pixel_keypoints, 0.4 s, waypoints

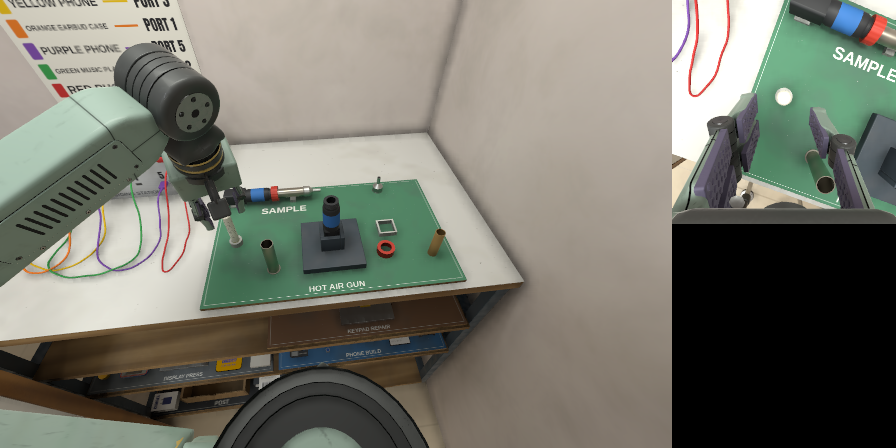R -201 -25 498, -15 42 89, 88 -35 31, 47. Camera 1300, 0 -67 -74

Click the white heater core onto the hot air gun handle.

R371422518368490514405471514
